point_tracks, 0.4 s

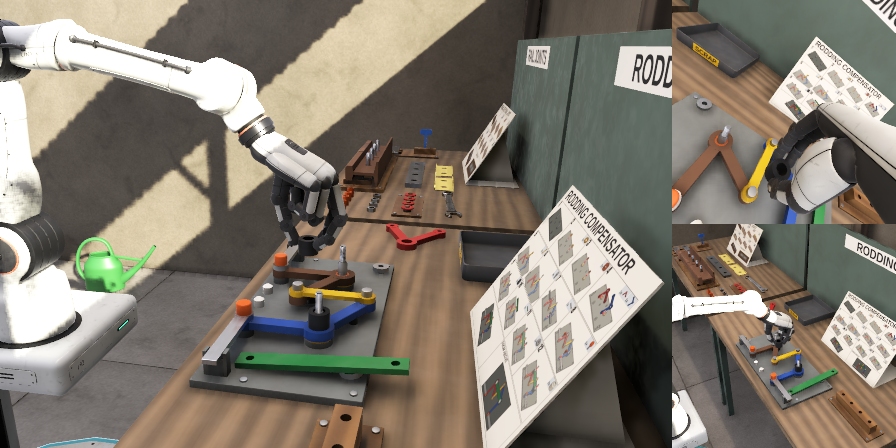R -51 23 994, -1 95 31, 98 6 -17, 26, tips 21 42 176, 33 89 178, 8 89 178, -14 61 79, -31 60 72. Base. Camera 1341, 2 -95 -31
0: (306.2, 170.1, 0.956)
1: (294.3, 234.7, 0.998)
2: (319.3, 236.5, 0.990)
3: (0.021, 0.042, 0.176)
4: (0.033, 0.089, 0.178)
5: (0.008, 0.089, 0.178)
6: (-0.014, 0.061, 0.079)
7: (-0.031, 0.060, 0.072)
base: (0.000, 0.000, 0.000)

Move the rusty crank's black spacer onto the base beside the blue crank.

0: (292.7, 212.2, 0.942)
1: (284.6, 276.3, 0.982)
2: (301.8, 277.8, 0.977)
3: (0.023, 0.059, 0.172)
4: (0.032, 0.079, 0.175)
5: (0.008, 0.080, 0.174)
6: (-0.014, 0.062, 0.079)
7: (-0.031, 0.059, 0.073)
